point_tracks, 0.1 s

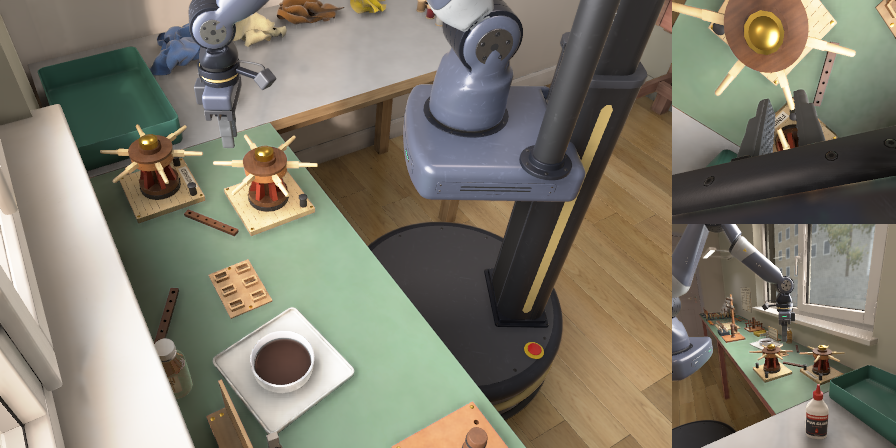R -195 -161 1084, 0 70 71, -2 71 -70, 22. Base. Camera 833, 1 -70 -72
0: (219.9, 77.8, 0.998)
1: (230.3, 128.2, 1.099)
2: (226.9, 142.1, 1.069)
base: (0.000, 0.000, 0.000)

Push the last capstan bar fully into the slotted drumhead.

0: (213.7, 64.7, 0.981)
1: (225.1, 117.1, 1.082)
2: (221.5, 131.0, 1.052)
base: (0.000, 0.000, 0.001)
